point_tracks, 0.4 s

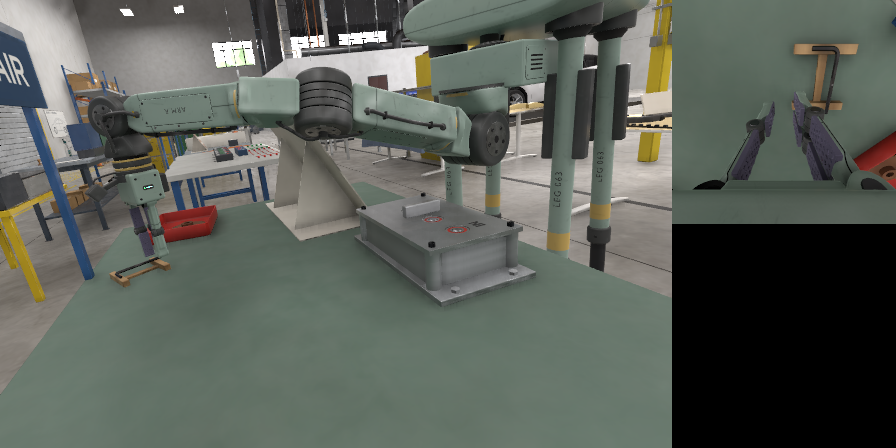R -349 43 727, 13 94 31, -73 -12 67, 24. Base. Camera 1139, -12 -94 -30
0: (138.5, 185.1, 0.690)
1: (160.9, 246.9, 0.712)
2: (151.7, 243.3, 0.742)
base: (0.000, 0.000, 0.000)

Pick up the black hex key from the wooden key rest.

0: (138.5, 185.2, 0.690)
1: (161.0, 247.0, 0.712)
2: (151.8, 243.3, 0.742)
base: (0.025, -0.043, 0.002)
